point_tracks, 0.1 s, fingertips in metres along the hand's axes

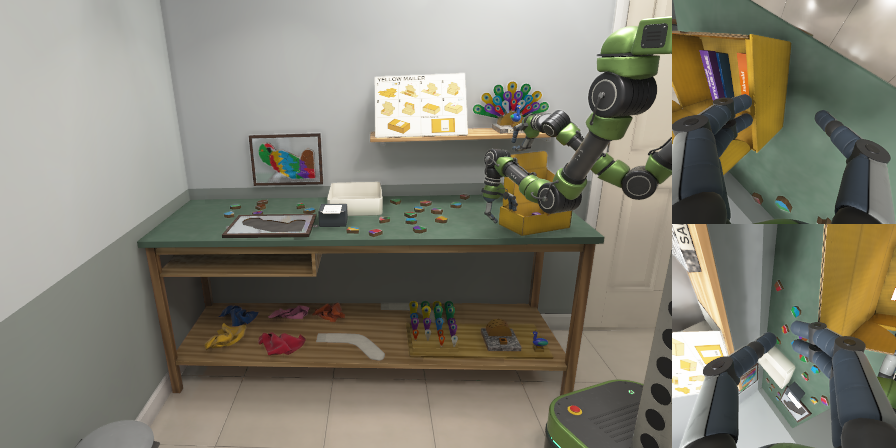R 740 -331 1944, -19 43 88, 24 89 -39, 16, tips 0 -17 145, 12 16 147, -12 16 146. L 676 -42 1910, 51 74 44, -81 59 -6, 69, tips 0 44 145, 12 -43 147, -12 -43 146. Base. Camera 703, -4 -94 -33
0: (531.3, 124.5, 1.838)
1: (513.4, 138.9, 1.951)
2: (516.8, 146.1, 1.937)
3 thumb: (0.000, -0.017, 0.145)
4 index: (0.012, 0.016, 0.147)
5 middle: (-0.012, 0.016, 0.146)
10: (491.8, 189.5, 1.857)
11: (493.9, 219.0, 1.907)
12: (511.3, 206.0, 1.912)
13 thumb: (0.000, 0.044, 0.145)
14 index: (0.012, -0.043, 0.147)
15 middle: (-0.012, -0.043, 0.146)
base: (0.000, 0.000, 0.000)

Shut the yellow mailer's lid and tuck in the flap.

0: (530.0, 127.6, 1.847)
1: (512.5, 141.8, 1.960)
2: (515.8, 149.0, 1.946)
10: (491.3, 191.7, 1.864)
11: (493.2, 221.0, 1.914)
12: (510.8, 208.0, 1.919)
